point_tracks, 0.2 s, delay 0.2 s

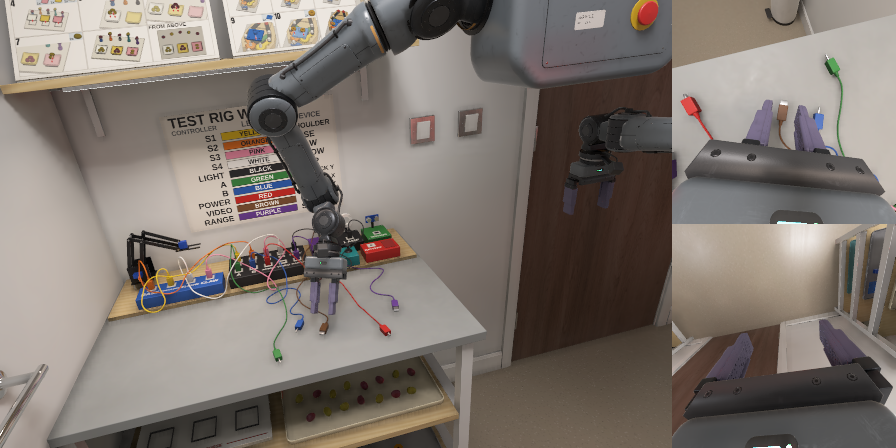R 677 -49 1080, 10 90 41, -98 17 -13, 94. L -30 203 951, -6 98 -18, -96 -1 27, 33. Base. Camera 1431, -10 -90 -41
0: (592.3, 161.9, 1.030)
1: (603.7, 201.3, 1.087)
2: (566.1, 208.3, 1.072)
10: (325.6, 257.8, 0.973)
11: (311.7, 307.3, 0.958)
12: (332.9, 308.8, 0.944)
base: (0.000, 0.000, 0.000)

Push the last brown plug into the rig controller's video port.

0: (592.3, 162.0, 1.030)
1: (603.6, 201.5, 1.087)
2: (566.1, 208.4, 1.072)
10: (326.4, 260.2, 0.979)
11: (312.2, 309.3, 0.961)
12: (333.3, 310.9, 0.947)
